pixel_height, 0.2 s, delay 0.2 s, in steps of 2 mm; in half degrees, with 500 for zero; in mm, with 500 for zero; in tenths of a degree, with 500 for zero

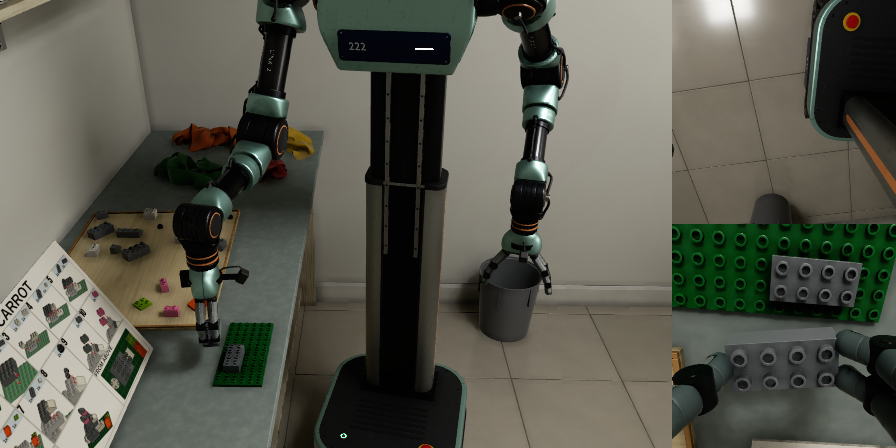R -261 801 1027, 0 100 -2, 10 -2 -99, 57, tips 0 -38 145, 12 37 146, -12 37 146. L 421 892 1300, 1 100 0, -97 1 25, 126, tips 0 75 145, 12 -74 147, -12 -74 147. Base. Camera 1681, -1 49 87, 100 2 0

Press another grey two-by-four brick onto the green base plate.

R213327440500500501485t500529492i500477495m500477495 L518283393501500501500 B528597447
